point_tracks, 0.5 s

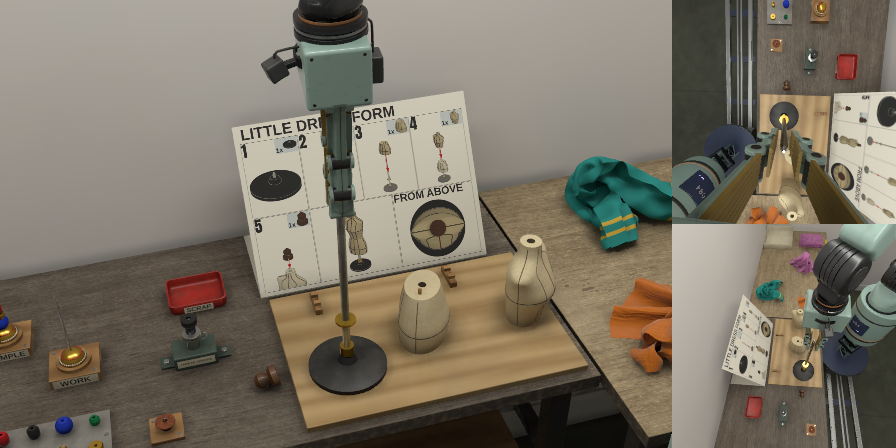R 5 -39 1196, 4 81 59, -14 -58 80, 22. Camera 1009, -4 -81 -59
0: (334.5, 116.4, 1.125)
1: (340.7, 202.7, 1.179)
2: (336.3, 185.7, 1.213)

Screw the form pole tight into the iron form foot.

0: (334.5, 116.4, 1.125)
1: (351.2, 198.6, 1.185)
2: (325.9, 189.5, 1.206)
